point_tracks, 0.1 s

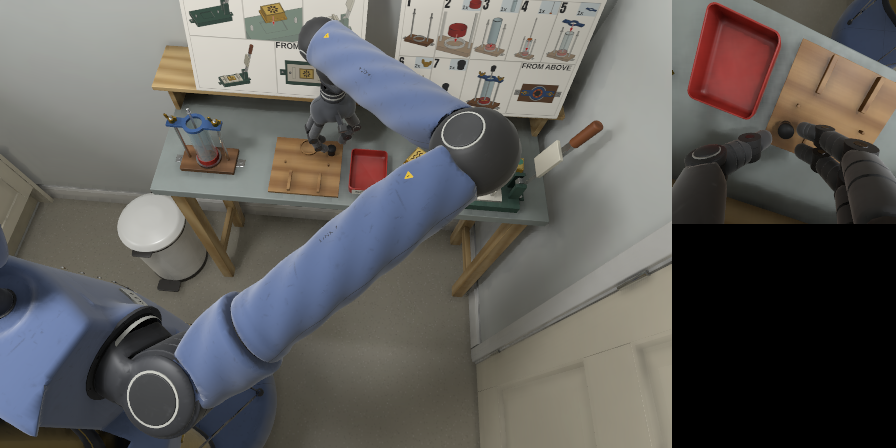R -9 -226 1187, -1 43 90, -97 22 -12, 30, tips 0 -27 177, 15 26 178, -15 25 178. Base. Camera 1856, 1 -44 -90
0: (331.9, 109.6, 1.079)
1: (340.6, 137.2, 1.190)
2: (322.5, 140.9, 1.184)
3: (0.000, -0.027, 0.177)
4: (0.015, 0.026, 0.178)
5: (-0.015, 0.025, 0.178)
base: (0.000, 0.000, 0.000)

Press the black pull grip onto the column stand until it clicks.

0: (332.4, 111.4, 1.086)
1: (340.9, 138.9, 1.197)
2: (323.0, 142.3, 1.191)
5: (-0.015, 0.026, 0.178)
